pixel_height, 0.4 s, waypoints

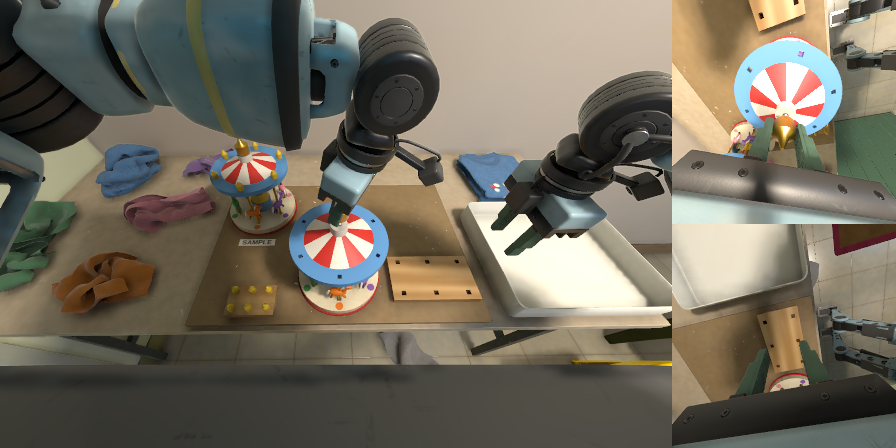R 299 320 227, 0 100 0, 1 0 -100, 43. L 7 279 250, -20 97 12, -48 1 -88, 29. Base. Head 0 51. Camera 533, 0 78 62, 100 0 0

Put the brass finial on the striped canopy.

R506236213 L339213248500500500487
